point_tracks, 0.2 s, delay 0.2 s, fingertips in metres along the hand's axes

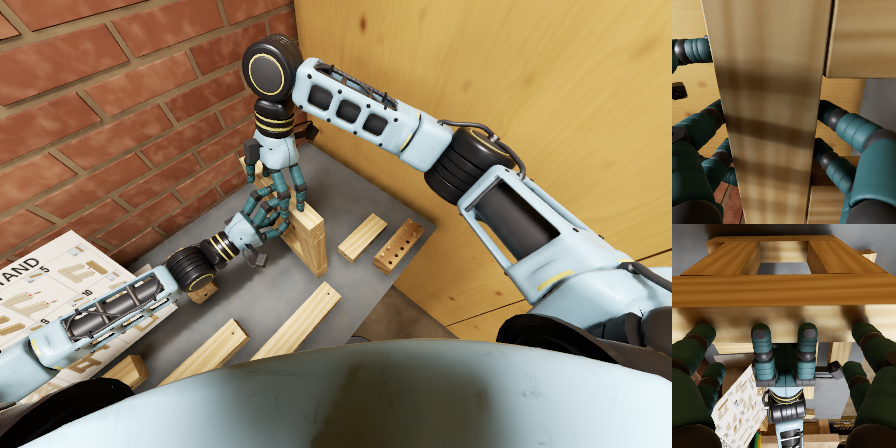R -124 -67 475, -20 64 74, 67 64 -38, 105, tips 18 -61 131, 19 61 130, -19 60 131, -19 -60 131. L -117 -43 528, 73 -59 34, 0 50 86, 58, tips 18 29 130, 19 -45 131, -19 -45 131, -19 29 131. Base. Camera 1451, 0 -52 -86
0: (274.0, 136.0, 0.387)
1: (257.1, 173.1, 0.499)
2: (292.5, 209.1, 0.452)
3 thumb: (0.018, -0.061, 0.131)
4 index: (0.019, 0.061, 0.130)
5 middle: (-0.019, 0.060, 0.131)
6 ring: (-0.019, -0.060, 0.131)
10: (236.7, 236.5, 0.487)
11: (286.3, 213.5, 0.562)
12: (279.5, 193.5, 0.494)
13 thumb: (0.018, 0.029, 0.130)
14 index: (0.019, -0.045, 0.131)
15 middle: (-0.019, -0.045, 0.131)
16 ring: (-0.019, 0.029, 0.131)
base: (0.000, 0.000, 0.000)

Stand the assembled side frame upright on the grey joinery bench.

0: (274.6, 132.4, 0.383)
1: (256.1, 170.2, 0.495)
2: (292.9, 207.6, 0.446)
3 thumb: (0.019, -0.062, 0.132)
4 index: (0.019, 0.064, 0.132)
5 middle: (-0.019, 0.063, 0.131)
6 ring: (-0.019, -0.063, 0.131)
10: (237.9, 238.0, 0.492)
11: (286.1, 213.8, 0.562)
12: (281.2, 198.1, 0.508)
13 thumb: (0.018, 0.024, 0.129)
14 index: (0.019, -0.017, 0.127)
15 middle: (-0.019, -0.017, 0.127)
16 ring: (-0.019, 0.018, 0.128)
